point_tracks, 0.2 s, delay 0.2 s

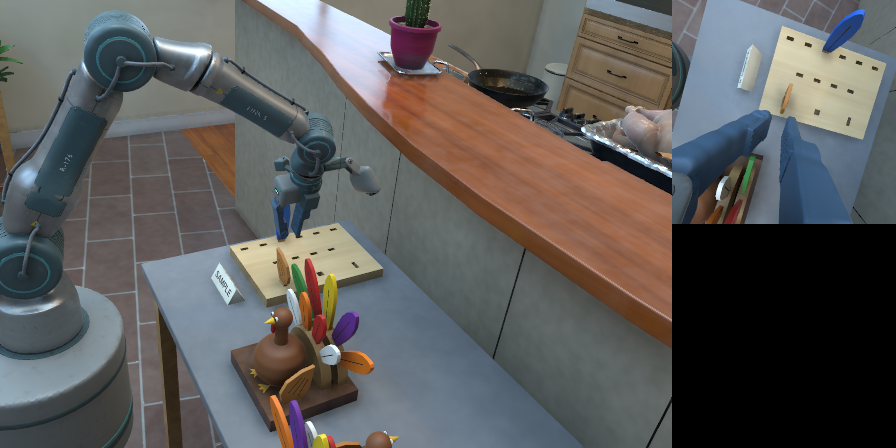R -92 9 1343, -21 69 70, 87 -19 45, 18. Base. Camera 912, 9 -85 -52
0: (302.2, 187.1, 1.259)
1: (284.9, 228.8, 1.334)
2: (300.5, 225.4, 1.351)
base: (0.000, 0.000, 0.000)

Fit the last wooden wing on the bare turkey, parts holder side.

0: (296.3, 204.0, 1.314)
1: (274.8, 231.3, 1.404)
2: (289.8, 228.0, 1.421)
